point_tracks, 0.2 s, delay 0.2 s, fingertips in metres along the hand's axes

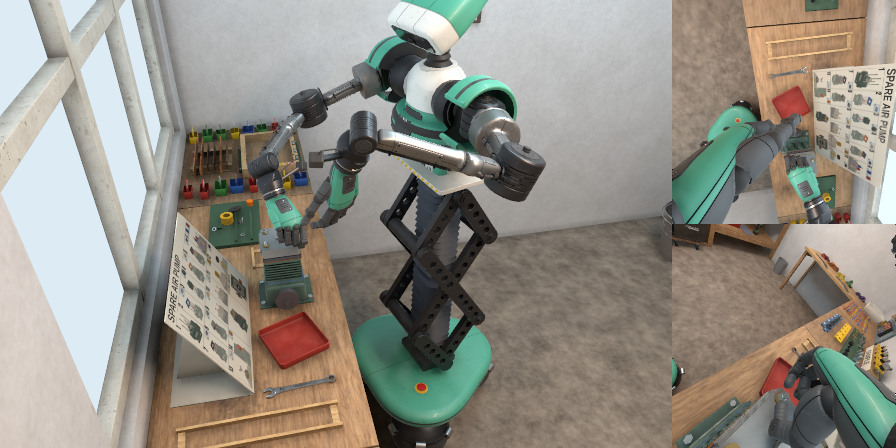R -107 54 1471, 5 83 55, 55 44 -71, 9, tips 18 30 107, 18 64 108, 7 43 74, -10 40 66, -22 39 59. L -54 -61 1177, -62 0 78, -27 -94 -22, 10, tips 69 -88 87, 29 -109 120, 5 -116 127, -18 -110 121, -41 -93 104. Base. Camera 1057, -4 -83 -56
0: (290.0, 204.8, 1.405)
1: (291.4, 241.2, 1.481)
2: (296.8, 246.4, 1.461)
3 thumb: (0.018, 0.030, 0.107)
4 index: (0.018, 0.064, 0.108)
5 middle: (0.007, 0.043, 0.074)
6 ring: (-0.010, 0.040, 0.066)
7 little: (-0.022, 0.039, 0.059)
10: (345.8, 191.4, 1.083)
11: (307.2, 187.1, 1.174)
12: (311.3, 200.7, 1.180)
13 thumb: (0.069, -0.088, 0.087)
14 index: (0.029, -0.109, 0.120)
15 middle: (0.005, -0.116, 0.127)
16 ring: (-0.018, -0.110, 0.121)
17 little: (-0.041, -0.093, 0.104)
base: (0.000, 0.000, 0.000)

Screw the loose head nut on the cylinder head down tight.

0: (290.0, 204.7, 1.405)
1: (291.5, 241.2, 1.481)
2: (296.4, 246.0, 1.462)
3 thumb: (0.018, 0.033, 0.107)
4 index: (0.018, 0.061, 0.108)
6 ring: (-0.010, 0.040, 0.065)
7 little: (-0.021, 0.039, 0.060)
10: (345.7, 190.9, 1.084)
11: (307.2, 186.7, 1.175)
12: (311.2, 200.1, 1.181)
13 thumb: (0.068, -0.087, 0.087)
14 index: (0.029, -0.110, 0.120)
15 middle: (0.005, -0.117, 0.127)
17 little: (-0.041, -0.093, 0.105)
